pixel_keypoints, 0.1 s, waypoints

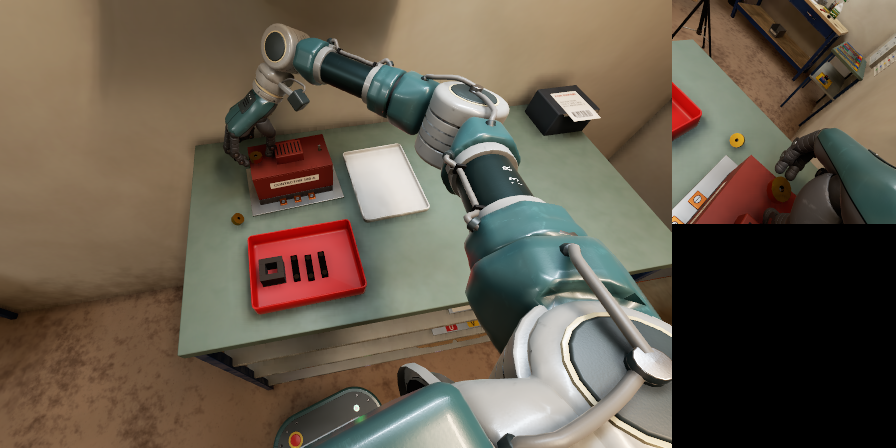R -172 -148 671, 0 54 84, -92 33 -21, 37, tips 15 21 124, 23 73 125, 7 73 125, -10 40 66, -21 39 59. Base. Head -24 57. Camera 605, 0 -54 -84

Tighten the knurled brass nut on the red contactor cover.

R405326498429386507409407490t500499500m500500500r500500500l500500500 B500500500 E502498
